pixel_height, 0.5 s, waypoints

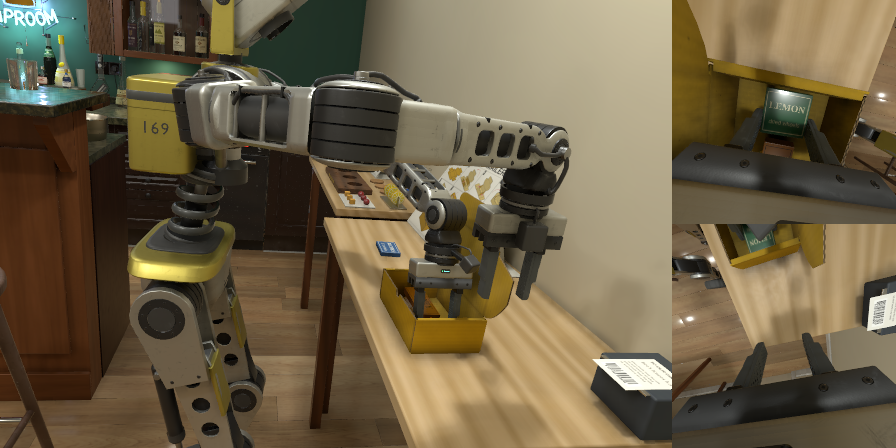R 276 284 627, 0 100 0, 99 0 14, 50. L 239 448 805, 3 98 -21, -99 0 -14, 57. Base. Camera 480, 3 32 95, 99 -11 0

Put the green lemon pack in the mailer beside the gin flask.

L433328019501500500514 B500500500
